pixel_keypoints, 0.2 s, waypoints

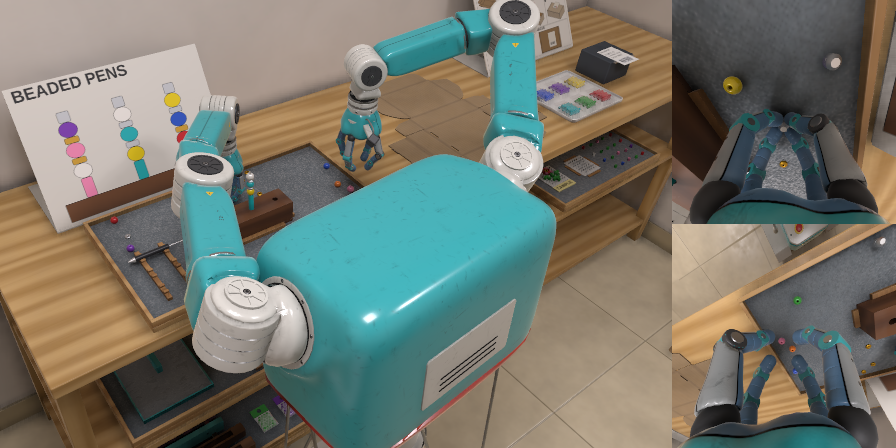R 47 -132 1368, -4 76 65, -84 -38 39, 31, tips 0 -23 123, 22 0 123, 0 22 123, -22 0 123. L -242 -60 1439, -5 76 65, -92 -28 26, 8, tips 0 10 124, 11 0 123, 0 -11 123, -11 0 123. Base. Camera 930, 6 -76 -65

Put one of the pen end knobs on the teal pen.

R524329496524410497507398494t500500500i500500500m500500500r500500500 L387378488387445487395449489t500494497i492501496m500508496r508501497 B500500500
